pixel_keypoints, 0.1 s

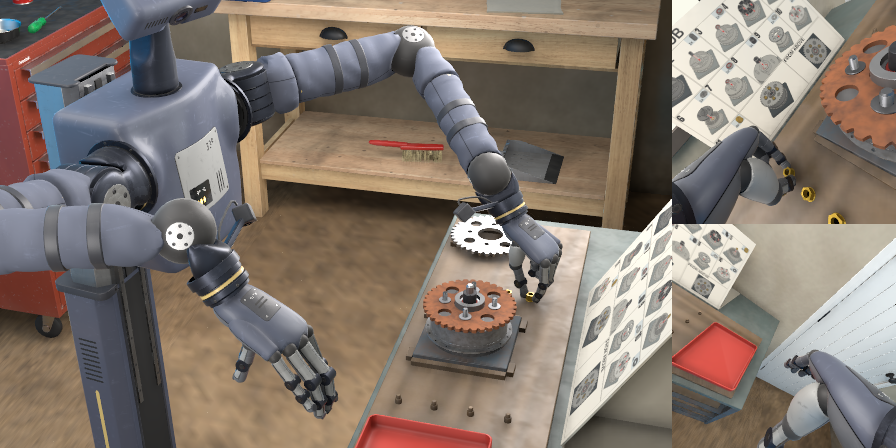R -62 190 1166, 4 88 48, 91 17 -38, 96, tips 15 -12 123, 21 106 124, 4 106 125, -13 107 122, -28 104 102. L 339 121 1716, 4 88 48, -75 -29 60, 2, tips 15 -34 124, 16 -57 125, 6 -45 63, -10 -42 56, -22 -42 51. Base. Camera 1826, -4 -88 -48

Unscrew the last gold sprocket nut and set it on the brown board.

R441610500 L696513500688601499697605501t500493498i501507498m500500500r500500500l500500500 B500500500
